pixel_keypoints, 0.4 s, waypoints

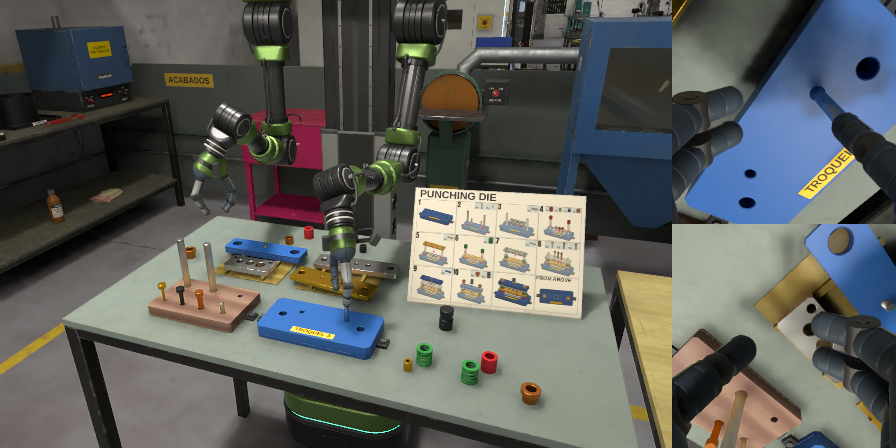R -320 -43 1333, 2 92 40, 85 -23 48, 33, tips 0 -26 146, 12 24 146, -12 24 146. L 17 147 1095, 3 93 36, 16 35 -92, 53, tips 0 38 146, 12 -32 147, -12 -32 146. Base. Camera 1540, -2 -92 -40

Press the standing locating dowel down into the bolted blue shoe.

R374410499368479498390471501t500500500i500500500m500500500 L505533506510615518505595504t500485499i500499500m500501500 B500500500
